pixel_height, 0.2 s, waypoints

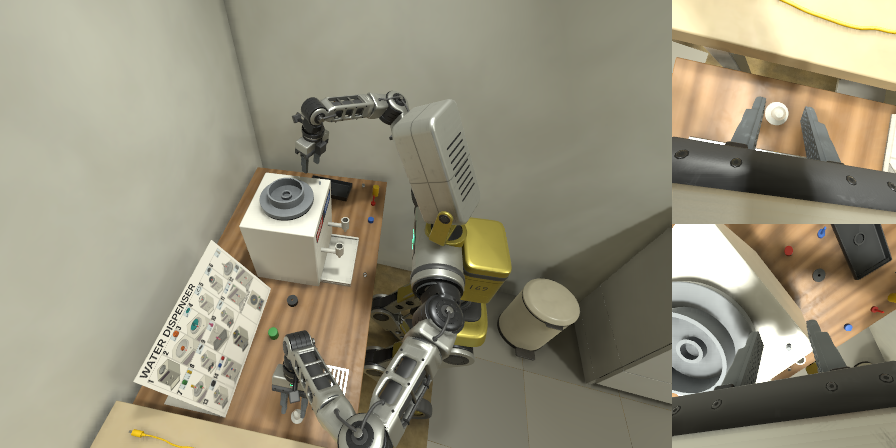R -93 700 862, -12 99 9, 60 0 80, 50. L -124 975 185, -10 85 -51, -98 0 19, 40. Base. Camera 1066, -1 76 65, 100 1 0

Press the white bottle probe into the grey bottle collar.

R311160339497513495500 L293409090500500500500 B500500500
